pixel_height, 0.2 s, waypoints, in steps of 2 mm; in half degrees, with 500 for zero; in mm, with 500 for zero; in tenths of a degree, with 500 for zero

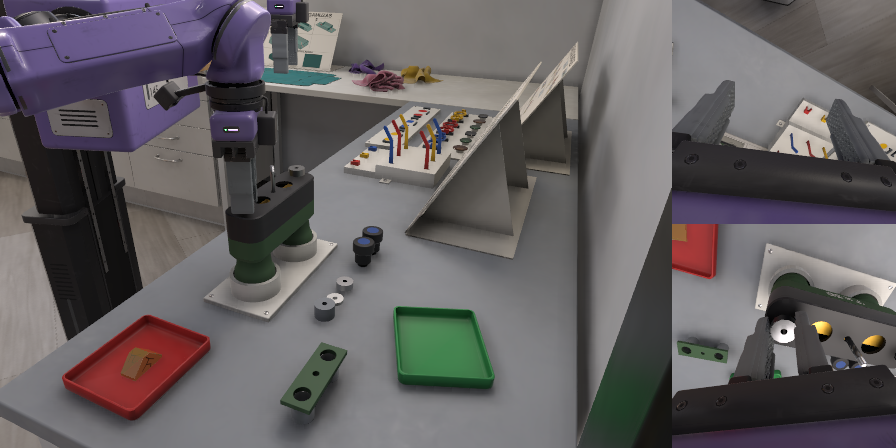R -117 261 578, 0 100 0, -2 0 100, 24. L -100 155 1023, 0 100 0, 10 0 99, 94. Base. Camera 1269, 1 46 89, 100 -2 0

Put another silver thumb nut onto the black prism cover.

R243198504500577500494 L285062557 B500500500
